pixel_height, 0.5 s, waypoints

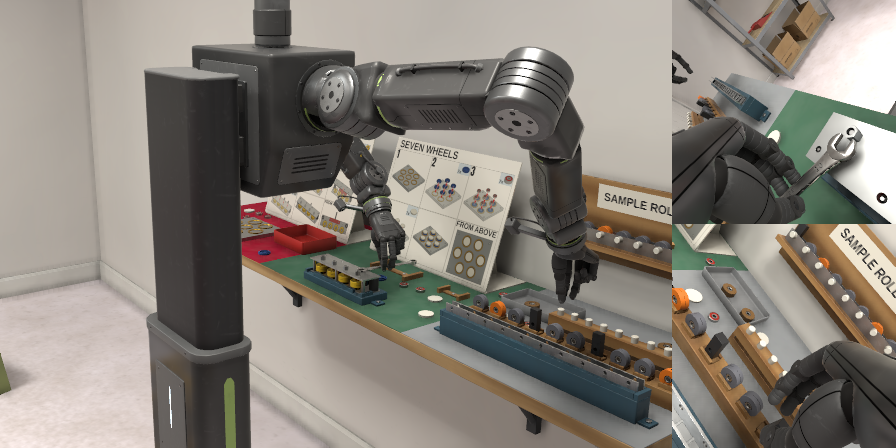R 397 489 1331, 0 100 0, 60 0 80, 16, tips 12 25 104, 20 54 105, 5 54 106, -8 33 55, -18 33 50. L 112 572 1736, 9 100 -2, -32 5 95, 6, tips 12 -30 104, 20 -49 104, 5 -48 105, -8 -35 47, -17 -32 45. Base. Camera 640, 0 27 96, 100 -1 0

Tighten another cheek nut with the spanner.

R564293151500500500501t500500500i500500500m500500500r500500500l500500500 L375252084500474506494t501487495i499505498m500507497r500501500l501500500 B500499500
